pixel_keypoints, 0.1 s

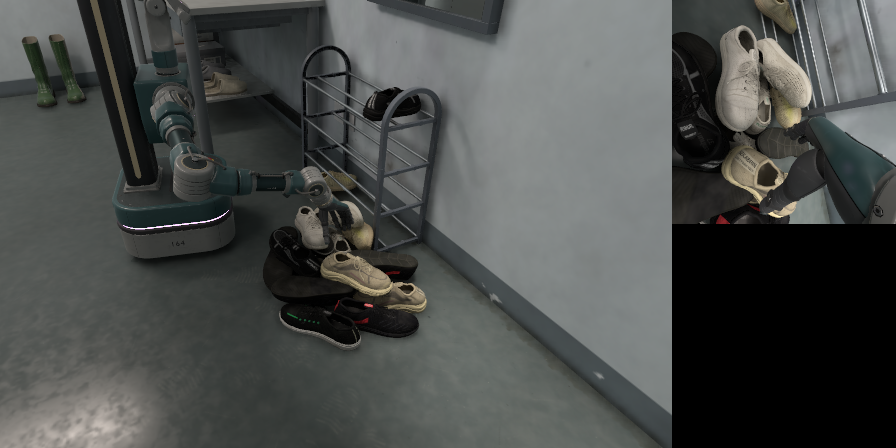R -5 31 1425, 18 94 30, 39 -34 85, 96, tips 15 -11 123, 21 102 125, 4 104 125, -13 105 121, -28 103 103. Base. Camera 1057, 2 -82 -57

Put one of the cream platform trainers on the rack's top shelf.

R491463502491527502505507502t500500500i500501500m500500500r500499501l500500500 B500500500
